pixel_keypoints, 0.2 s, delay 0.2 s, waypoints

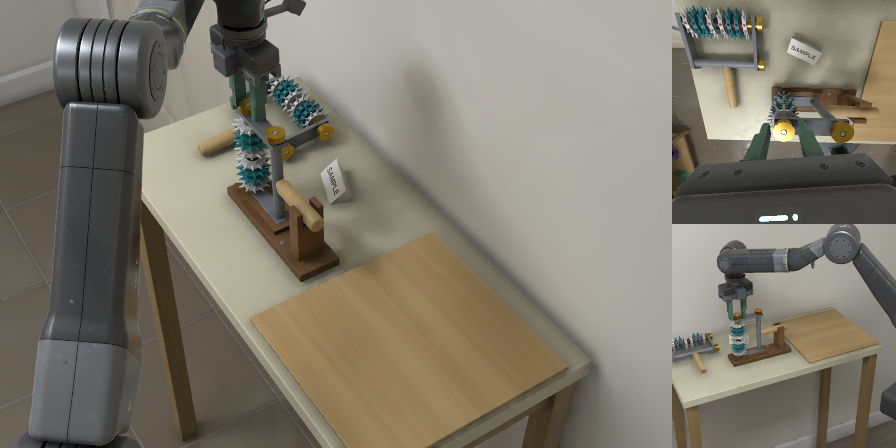R -131 -179 1492, 0 72 70, 63 54 -56, 38. Camera 1102, 0 -72 -70

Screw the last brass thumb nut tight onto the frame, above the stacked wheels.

R407219501408316493416325507
